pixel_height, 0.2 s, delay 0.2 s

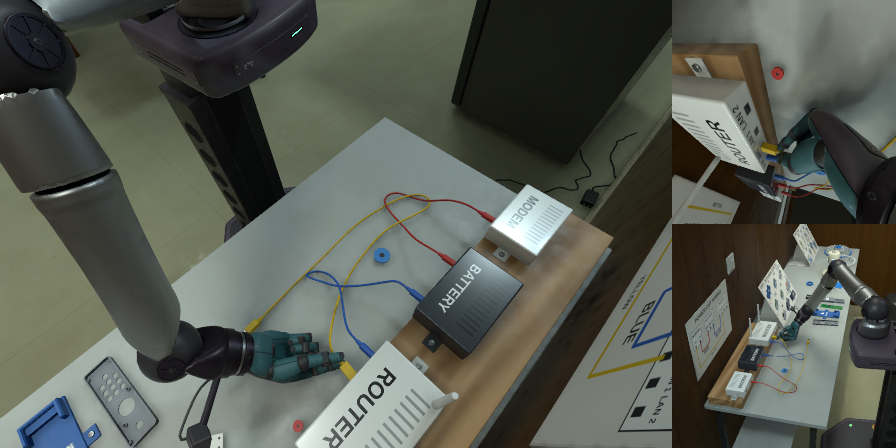R -40 560 98, 100 1 8, -1 100 1, 0, tips 10 38 124, 16 53 126, 6 45 63, -10 41 56, -22 41 51. Base. Camera 621, -6 85 53, 100 7 0

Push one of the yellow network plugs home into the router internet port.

R334360061499500499500t507517494i503481493m500499500r499502499l500500500 B500500500
